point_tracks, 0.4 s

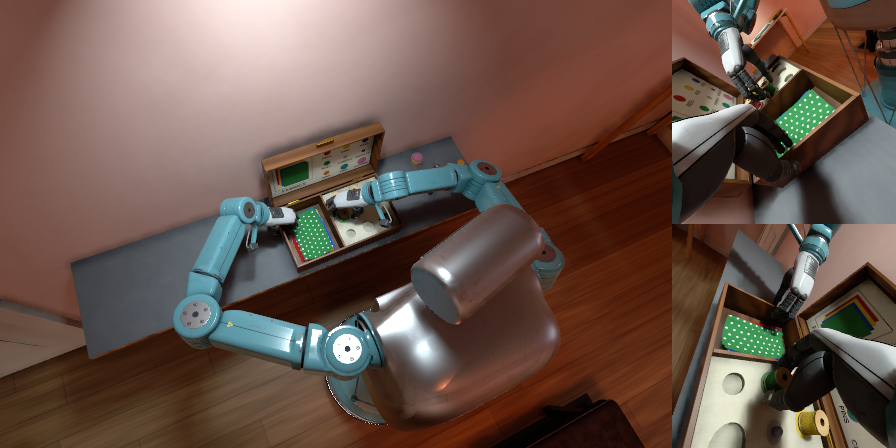R 24 -29 1154, -9 38 92, -98 -20 -1, 42, tips 15 18 125, 21 75 126, 4 75 126. L -155 17 1140, -9 37 92, -90 36 -23, 23, tips 15 -28 124, 21 -66 126, 4 -66 126. Base. Camera 1136, 9 -38 -92
0: (347.7, 195.4, 1.044)
1: (353.1, 215.2, 1.155)
2: (332.8, 211.1, 1.154)
3: (0.015, 0.018, 0.125)
4: (0.021, 0.075, 0.126)
5: (0.004, 0.075, 0.126)
10: (281.1, 212.6, 1.029)
11: (275.8, 231.4, 1.135)
12: (289.3, 226.2, 1.145)
13: (0.015, -0.028, 0.124)
14: (0.021, -0.066, 0.126)
15: (0.004, -0.066, 0.126)
base: (0.000, 0.000, 0.000)

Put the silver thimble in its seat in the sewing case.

0: (349.7, 190.7, 1.017)
1: (355.1, 211.5, 1.128)
2: (334.1, 207.2, 1.127)
4: (0.021, 0.076, 0.126)
13: (0.015, -0.027, 0.124)
